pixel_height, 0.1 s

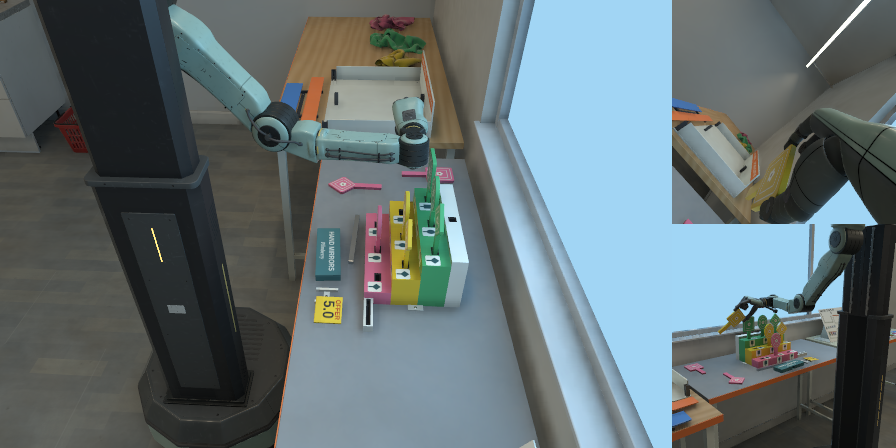R 196 670 1285, 23 64 73, -13 -72 68, 56, tips 19 4 149, 20 104 150, 8 54 76, -13 51 68. Base. Camera 994, 0 63 78, 100 1 0

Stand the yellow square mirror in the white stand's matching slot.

R405129312483495507485t501513500i501487500m500499501r500500500 B500500500
